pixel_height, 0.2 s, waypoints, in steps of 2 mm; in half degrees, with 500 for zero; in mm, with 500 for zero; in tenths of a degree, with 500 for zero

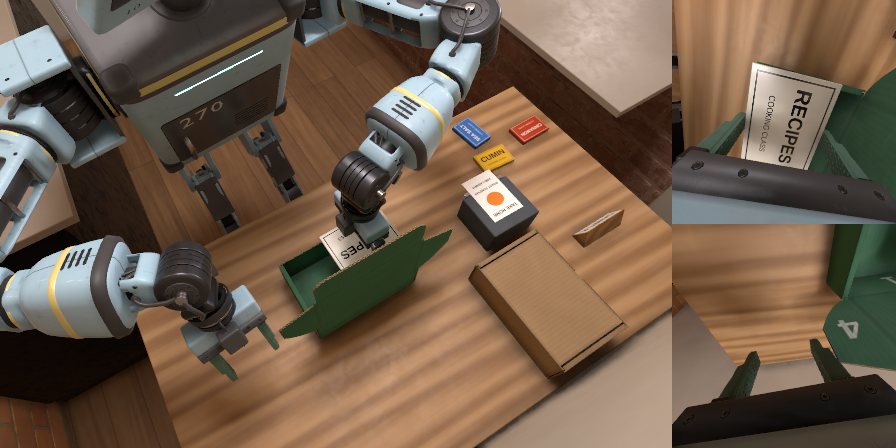R -181 712 141, 25 91 -33, 80 0 60, 70. L 5 769 381, 0 100 1, 53 1 -85, 99. Base. Camera 1668, -5 88 47, 100 6 0

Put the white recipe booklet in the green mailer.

R251356478500500500500 L350258442500501500494 B500500500
